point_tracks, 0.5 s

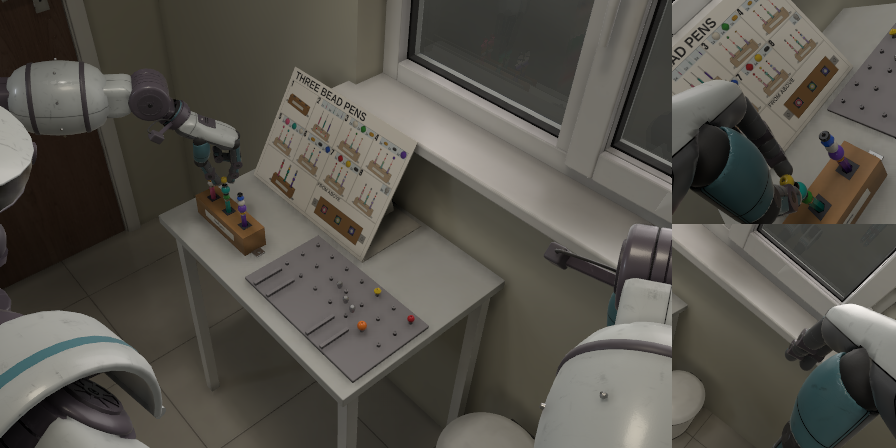R 345 142 810, -1 75 67, 64 -51 58, 119, tips 21 -14 152, 30 130 154, 6 130 155. L -251 -106 1530, 4 73 68, -97 19 -15, 2, tips 22 -42 153, 24 -72 155, 9 -56 79. Base. Camera 1823, 0 -74 -67
0: (658.4, 272.2, 0.731)
1: (601.6, 380.7, 0.770)
2: (647.8, 308.9, 0.851)
3: (0.021, -0.014, 0.152)
4: (0.030, 0.130, 0.154)
5: (0.006, 0.130, 0.155)
10: (214.2, 131.3, 1.449)
11: (217.8, 176.5, 1.528)
12: (227.6, 174.7, 1.532)
13: (0.022, -0.042, 0.153)
14: (0.024, -0.072, 0.155)
15: (0.009, -0.056, 0.079)
base: (0.000, 0.000, 0.000)

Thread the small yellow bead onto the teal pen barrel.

0: (658.5, 272.3, 0.731)
1: (601.7, 380.7, 0.770)
2: (647.9, 309.0, 0.850)
10: (214.5, 133.5, 1.453)
11: (217.4, 178.5, 1.532)
12: (228.5, 176.5, 1.536)
13: (0.022, -0.039, 0.153)
14: (0.024, -0.075, 0.155)
